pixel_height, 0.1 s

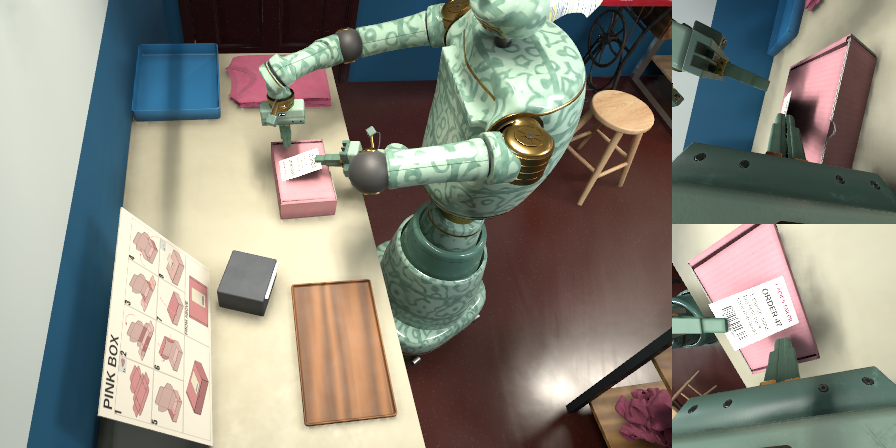R -37 995 1036, 14 99 -8, -99 13 -3, 0. L 55 1014 995, -92 32 25, 35 93 9, 0. Base. Camera 1123, 8 79 61, 100 -10 0

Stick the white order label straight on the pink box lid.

R287148122500500500500 L320162098500500500499
